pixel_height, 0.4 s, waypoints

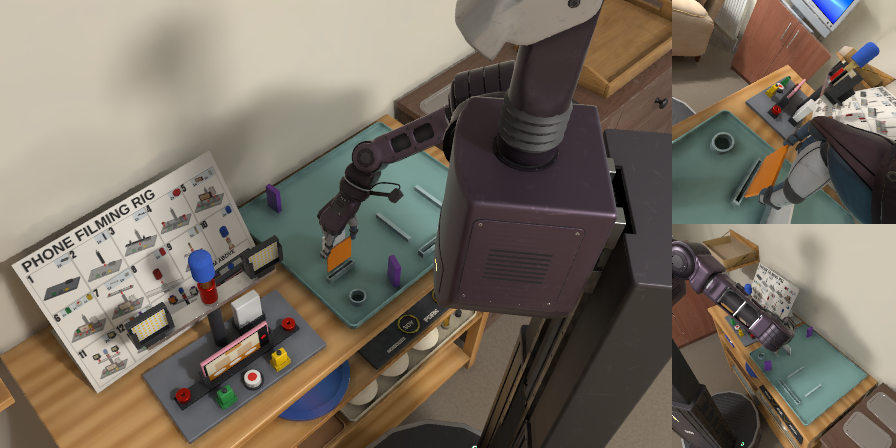R -1 1076 870, 1 100 -1, -74 0 -67, 41, tips 13 4 105, 12 78 107, 6 38 53, -8 34 48, -18 34 43. Base. Camera 1184, -1 76 65, 100 1 0

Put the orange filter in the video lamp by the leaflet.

R303233144501501500485t501516499i502485501m500500500r500501499l500501499 B500500500
